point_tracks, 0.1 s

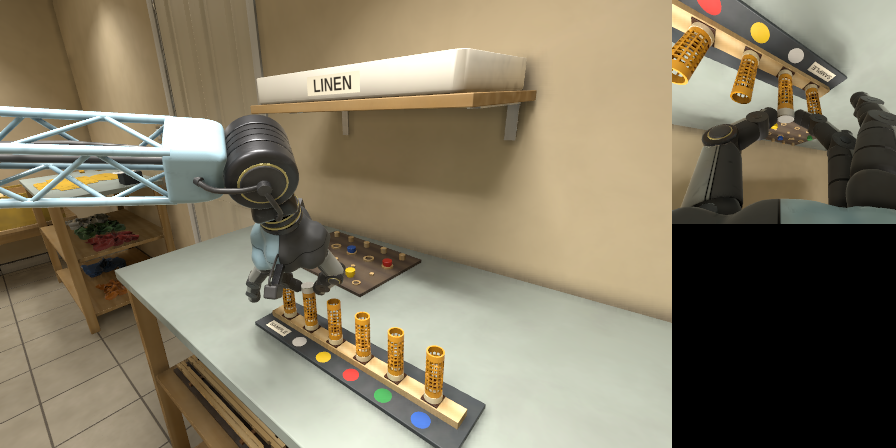R -49 106 602, 14 64 75, -97 -5 23, 19, tips 0 -20 175, 30 95 176, 0 22 177, -30 95 176. Camera 416, -5 -94 -33
0: (290.8, 242.6, 0.512)
1: (317.8, 284.4, 0.598)
2: (296.9, 282.3, 0.607)
3: (0.000, -0.020, 0.175)
4: (0.030, 0.095, 0.176)
5: (0.000, 0.022, 0.177)
6: (-0.030, 0.095, 0.176)

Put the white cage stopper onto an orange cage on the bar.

0: (290.3, 242.9, 0.513)
1: (317.0, 284.8, 0.599)
2: (296.9, 282.8, 0.607)
3: (0.000, -0.020, 0.174)
5: (0.000, 0.021, 0.177)
6: (-0.030, 0.096, 0.176)
